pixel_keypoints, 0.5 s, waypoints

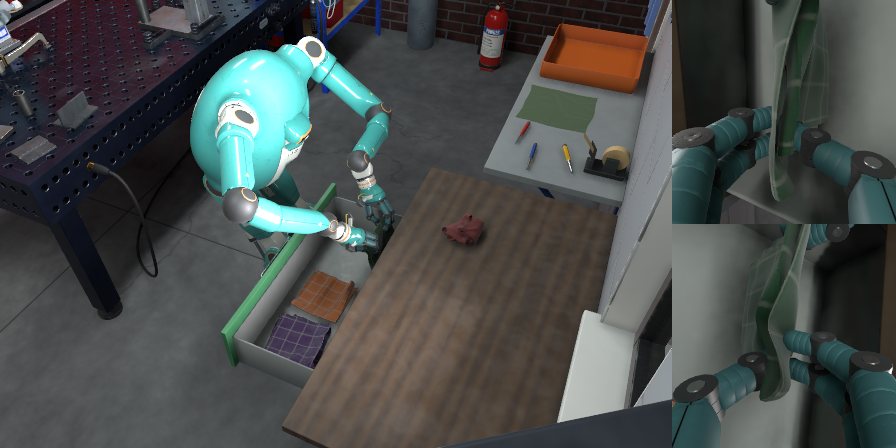R 115 78 1855, 62 33 71, 79 -28 -55, 0, tips 0 -8 144, 12 7 145, -12 6 144. L 160 6 1924, 38 89 26, -72 10 69, 1, tips 0 8 143, 12 -10 145, -12 -9 145. Base. Camera 2078, -4 -71 -70

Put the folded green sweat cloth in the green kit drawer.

R493529538505545544510546546t500519490i500486494m500488495 L516465534518512541521513546t500482491i500515493m500516493 B500500500
